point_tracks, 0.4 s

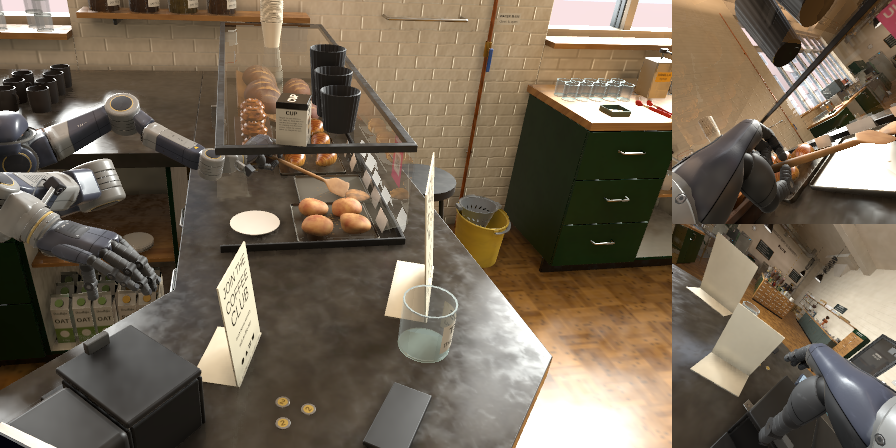R -345 101 909, 32 85 41, 93 -22 -28, 96, tips 15 -12 123, 21 106 124, 4 106 125, -13 107 122, -28 104 102. L -168 -193 1684, 52 31 79, -44 90 -6, 2, tips 17 -33 108, 18 -55 109, 7 -45 63, -10 -43 56, -22 -42 50. Camera 750, 5 -87 -49
0: (83.2, 222.6, 0.859)
1: (91.8, 292.7, 0.925)
2: (151.4, 279.0, 0.893)
3: (0.015, -0.012, 0.123)
4: (0.021, 0.106, 0.124)
5: (0.004, 0.106, 0.125)
6: (-0.013, 0.107, 0.122)
7: (-0.028, 0.104, 0.102)
10: (253.2, 141.3, 1.589)
11: (277.1, 161.7, 1.684)
12: (280.4, 155.2, 1.685)
13: (0.017, -0.033, 0.108)
14: (0.018, -0.055, 0.109)
15: (0.007, -0.045, 0.063)
16: (-0.010, -0.043, 0.056)
17: (-0.022, -0.042, 0.050)

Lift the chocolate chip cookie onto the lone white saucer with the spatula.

0: (83.5, 222.9, 0.859)
1: (92.0, 292.9, 0.925)
2: (151.7, 279.3, 0.893)
10: (253.4, 142.3, 1.583)
11: (277.8, 161.7, 1.678)
12: (280.7, 155.7, 1.679)
13: (0.021, -0.052, 0.094)
14: (0.022, -0.039, 0.098)
17: (-0.022, -0.042, 0.051)
